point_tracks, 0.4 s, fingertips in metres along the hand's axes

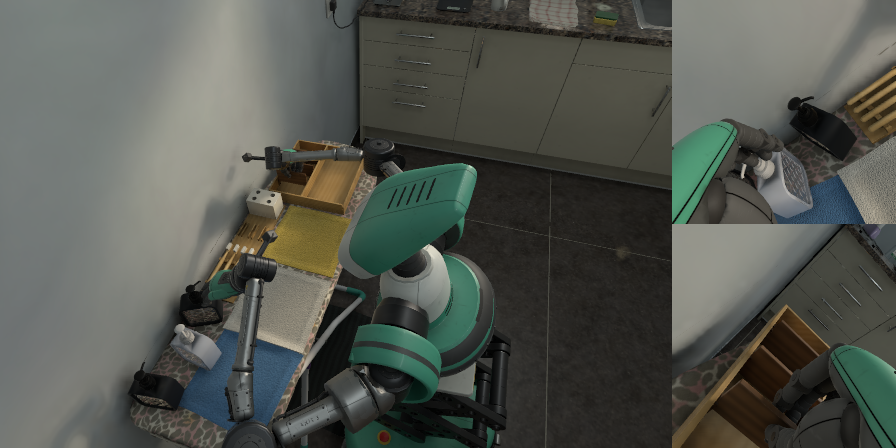R -169 -187 1565, 12 55 83, 18 -83 53, 2, tips 15 38 124, 21 55 125, 4 54 126, -12 52 121, -27 51 109. L -246 183 1054, 5 65 76, 95 20 -23, 96, tips 15 12 123, 21 -106 124, 4 -106 125, -13 -107 122, -28 -104 102. Base. Camera 1903, -5 -65 -76
0: (281.1, 148.8, 1.465)
1: (287.7, 174.0, 1.559)
2: (289.2, 169.4, 1.570)
3 thumb: (0.015, 0.038, 0.124)
4 index: (0.021, 0.055, 0.125)
5 middle: (0.004, 0.054, 0.126)
6 ring: (-0.012, 0.052, 0.121)
7 little: (-0.027, 0.051, 0.109)
10: (222.5, 270.0, 0.963)
11: (256.1, 303.3, 1.041)
12: (213.5, 292.0, 1.068)
13 thumb: (0.015, 0.012, 0.123)
14 index: (0.021, -0.106, 0.124)
15 middle: (0.004, -0.106, 0.125)
16 ring: (-0.013, -0.107, 0.122)
17 little: (-0.028, -0.104, 0.102)
base: (0.000, 0.000, 0.000)

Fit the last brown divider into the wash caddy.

0: (281.7, 152.1, 1.477)
1: (288.2, 176.7, 1.571)
2: (289.5, 172.5, 1.581)
3 thumb: (0.015, 0.049, 0.120)
4 index: (0.021, 0.049, 0.123)
5 middle: (0.004, 0.052, 0.125)
6 ring: (-0.013, 0.051, 0.121)
